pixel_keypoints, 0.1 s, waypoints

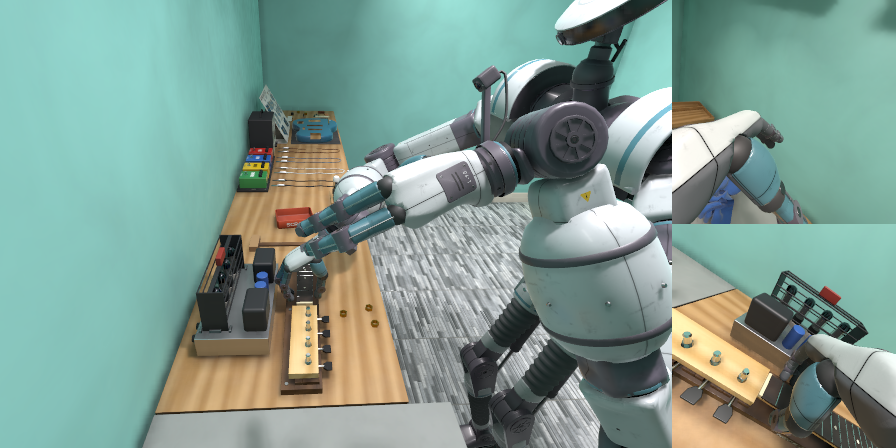R -87 186 1047, -1 88 48, -100 3 -8, 52, tips 22 21 153, 30 93 155, 5 93 154. L 13 -14 496, -72 26 65, 56 -35 75, 119, tips 21 14 152, 30 -130 154, 6 -130 154. Base. Camera 738, 3 -87 -49

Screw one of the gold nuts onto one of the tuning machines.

R468532485486587486452590485t500490500i500511500m500510500 L590436499535458499477513499 B500499500
